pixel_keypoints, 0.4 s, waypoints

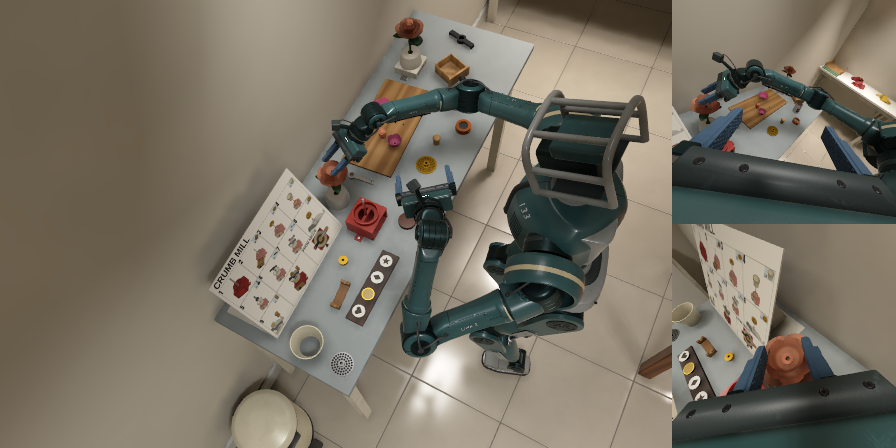R -16 -178 1692, -59 63 50, -45 -78 44, 48. L 214 -118 1369, 2 -67 74, 96 -19 -20, 110. Base. Camera 1635, -15 -44 -89

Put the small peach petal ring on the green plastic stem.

R518372504499423505490403503 L590474500
